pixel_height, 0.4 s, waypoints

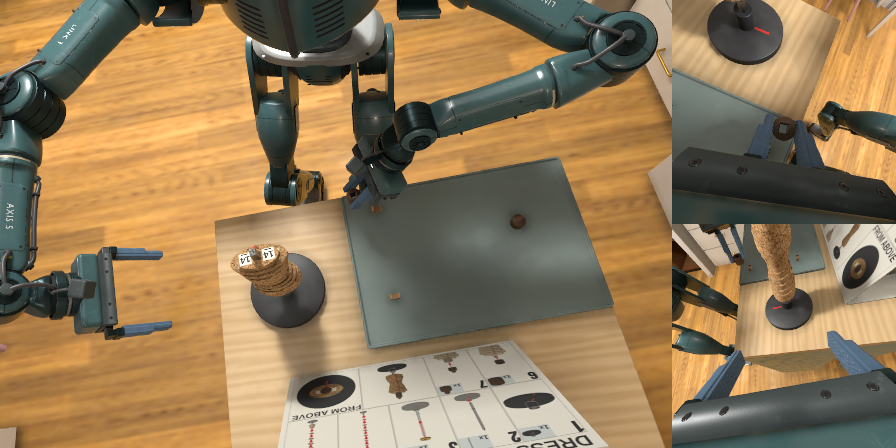R -355 715 147, 68 71 18, 25 0 -97, 110. L -36 811 344, -51 84 -19, -36 0 93, 28. Base. Camera 900, -8 94 33, 100 9 0

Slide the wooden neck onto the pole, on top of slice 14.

R157289185 L325183242500507500493 B500500500
